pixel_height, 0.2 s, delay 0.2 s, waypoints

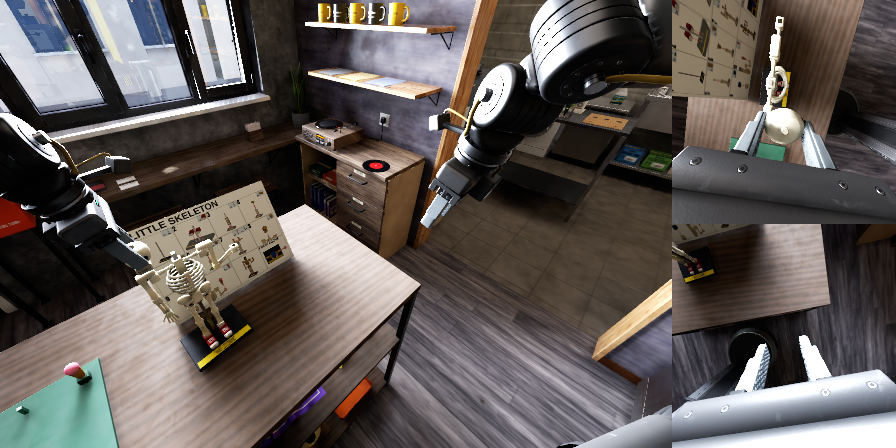R 181 289 384, -18 97 19, 71 0 71, 41. L -355 336 330, 18 97 17, 67 0 -74, 47. Base. Camera 731, 0 63 78, 100 0 0

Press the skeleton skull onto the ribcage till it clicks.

R435213441500500500500 L158234395502489499490 B500500500
